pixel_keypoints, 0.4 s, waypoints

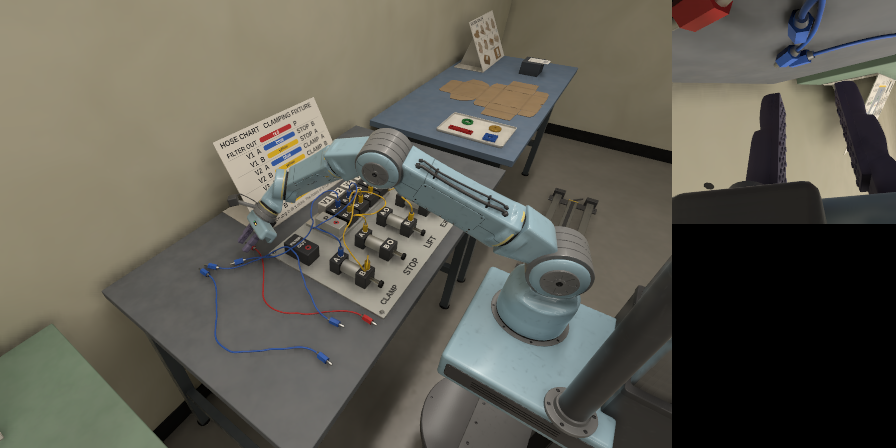R -255 44 1012, -63 76 16, 50 56 -67, 29. Base. Camera 747, -1 -76 -64

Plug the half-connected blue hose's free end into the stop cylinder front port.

R434502539401538520407555521 B500500500
